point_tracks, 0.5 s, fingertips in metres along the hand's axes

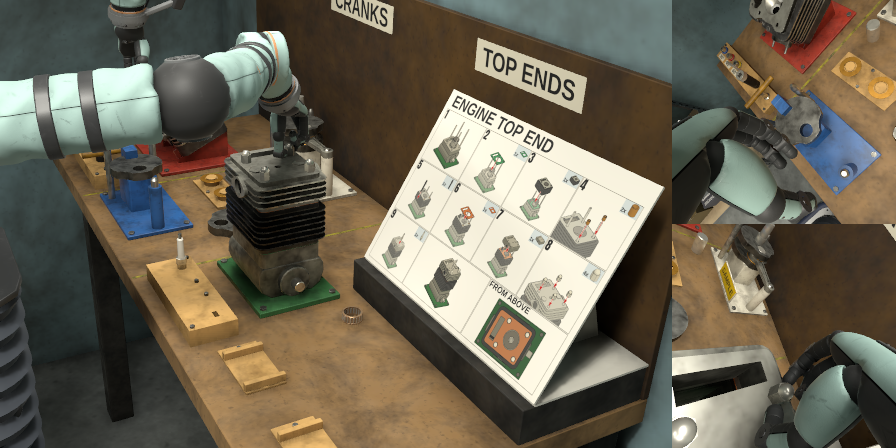R -73 -110 1329, -2 91 42, 47 -36 80, 12, tips 14 22 90, 14 57 91, 6 36 62. L -337 -235 1446, 17 98 6, 43 -2 -90, 32, tips 13 -16 105, 20 -61 105, 5 -62 105. Base. Camera 1477, 2 -90 -44
0: (289.0, 80.6, 1.278)
1: (284.2, 157.2, 1.316)
2: (294.5, 151.2, 1.342)
3 thumb: (0.014, 0.022, 0.090)
4 index: (0.014, 0.057, 0.091)
5 middle: (0.006, 0.036, 0.062)
10: (128.2, 18.3, 1.439)
11: (144.1, 84.8, 1.423)
12: (137.6, 89.8, 1.470)
13 thumb: (0.013, -0.016, 0.105)
14 index: (0.020, -0.061, 0.105)
15 middle: (0.005, -0.062, 0.105)
base: (0.000, 0.000, 0.000)

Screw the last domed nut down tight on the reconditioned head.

0: (290.4, 80.2, 1.280)
1: (294.4, 155.9, 1.322)
2: (287.2, 150.9, 1.342)
3 thumb: (0.015, 0.027, 0.091)
4 index: (0.014, 0.054, 0.092)
10: (128.3, 18.3, 1.439)
11: (144.3, 84.8, 1.423)
12: (137.7, 89.8, 1.470)
13 thumb: (0.012, -0.016, 0.105)
14 index: (0.020, -0.061, 0.106)
